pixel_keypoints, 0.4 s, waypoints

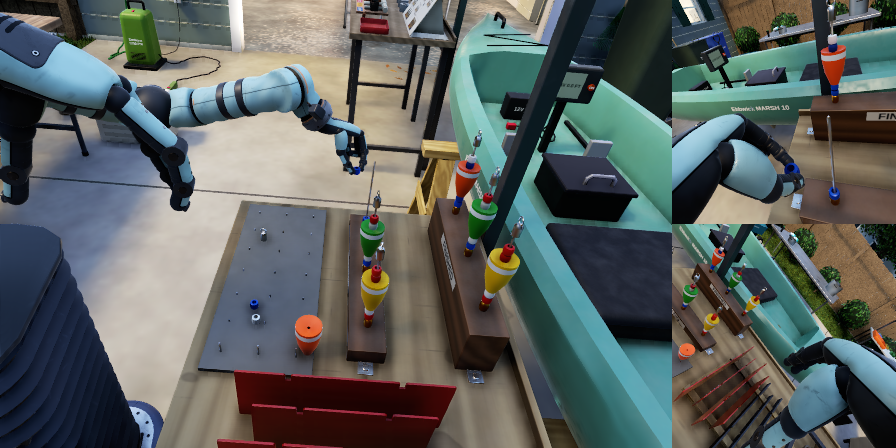R -153 -23 280, -8 77 63, 99 -3 16, 81, tips 13 -10 103, 18 89 104, 3 90 105. L 40 -114 878, 22 94 25, -82 32 -48, 2, tips 13 -30 104, 13 -52 105, 5 -37 54. Base. Camera 616, 7 -77 -63

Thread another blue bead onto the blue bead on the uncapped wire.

R195139499 L524288439530386439538384435t501490496i501509497m500500500 B500500500
